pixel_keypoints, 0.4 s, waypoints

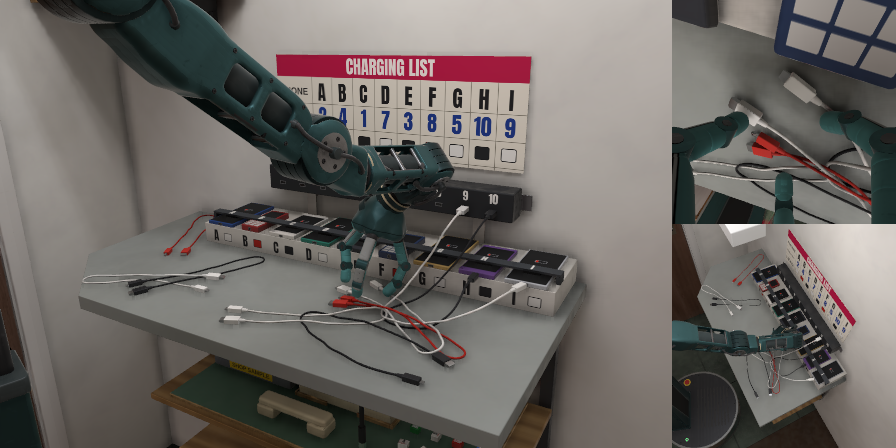R 50 107 1099, -24 96 16, 67 29 -69, 75, tips 0 -45 153, 40 23 153, -40 23 152. Base. Camera 491, -3 -94 -33

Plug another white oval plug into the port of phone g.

R554496495515576498556608493t500500500i511506501m501499500 B500500500
